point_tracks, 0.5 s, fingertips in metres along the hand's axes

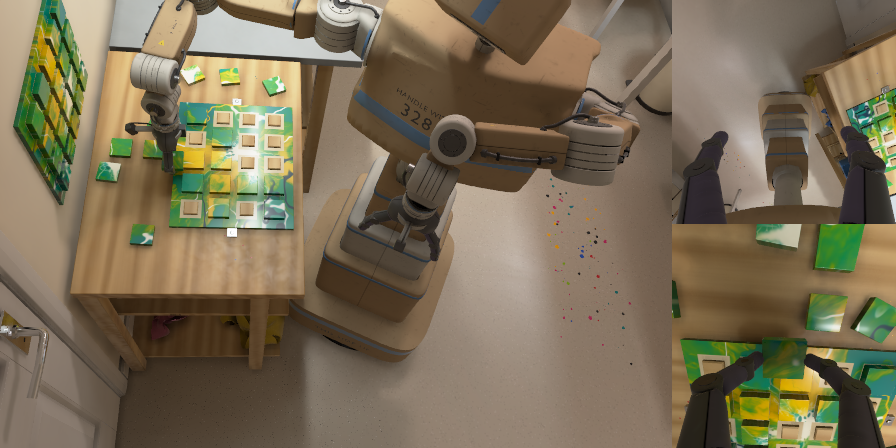R -392 -157 1444, -15 44 89, -6 -90 43, 45, tips 0 -31 146, 0 30 146. L 122 32 1163, -13 43 89, -92 -40 6, 126, tips 0 75 146, 0 -74 147. Base. Camera 1328, 14 -43 -89
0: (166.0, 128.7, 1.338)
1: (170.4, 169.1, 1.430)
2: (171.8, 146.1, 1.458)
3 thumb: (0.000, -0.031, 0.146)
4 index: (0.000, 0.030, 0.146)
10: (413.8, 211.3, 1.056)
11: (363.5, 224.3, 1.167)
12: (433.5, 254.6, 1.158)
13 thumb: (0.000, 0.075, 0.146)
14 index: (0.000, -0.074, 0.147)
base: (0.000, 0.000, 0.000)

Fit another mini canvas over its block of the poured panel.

0: (206.3, 90.3, 1.399)
1: (208.4, 128.8, 1.495)
2: (209.2, 112.3, 1.516)
3 thumb: (0.000, -0.018, 0.143)
4 index: (0.000, 0.015, 0.142)
10: (413.8, 211.4, 1.055)
11: (363.5, 224.3, 1.167)
12: (433.5, 254.6, 1.158)
